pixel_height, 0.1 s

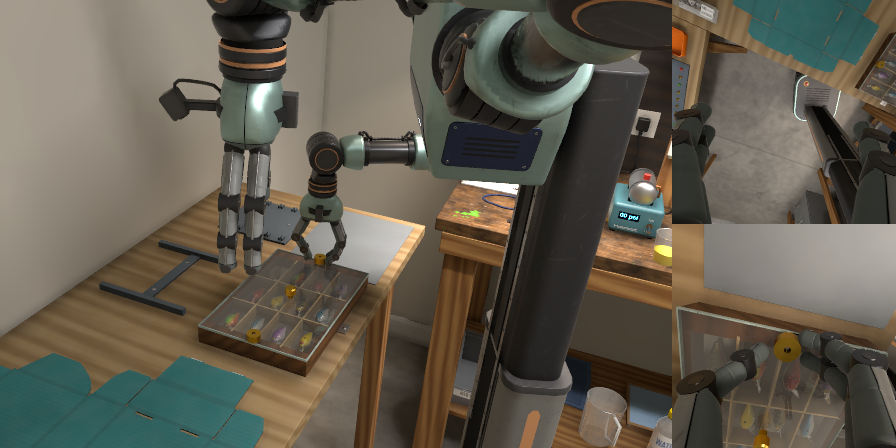R 10 707 1207, 1 100 0, 99 -1 -11, 28, tips 0 -23 145, 12 22 147, -12 22 146. L -64 303 578, 0 100 0, 3 0 100, 126, tips 0 75 145, 12 -74 147, -12 -74 147. Base. Camera 763, 3 46 89, 100 -7 0

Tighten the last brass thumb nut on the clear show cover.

R318253057500497500494t500504500i500495500m500496500 L251219461500500500500 B500500500
